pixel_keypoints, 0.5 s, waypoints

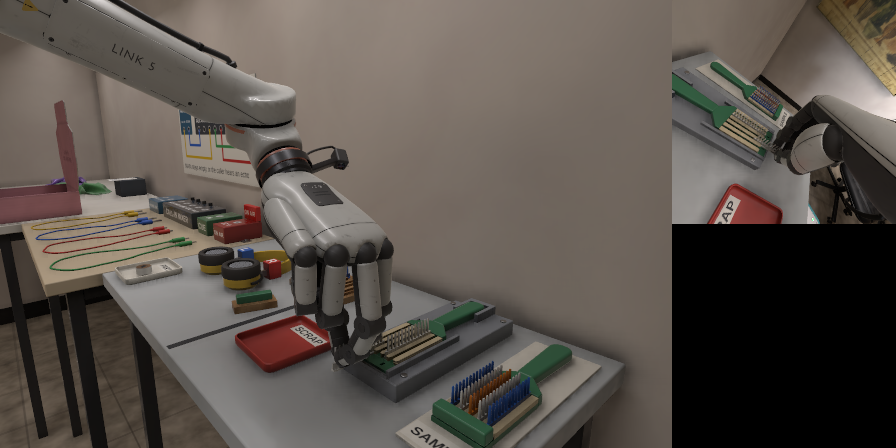R 12 131 468, 2 99 14, 62 9 -78, 0, tips 21 57 176, 33 75 178, 8 76 178, -14 61 79, -32 59 72. Camera 285, -2 -98 -22

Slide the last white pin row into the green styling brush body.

R521513526519664528531672528t500501500i500499499m500499499r500500500l501500501
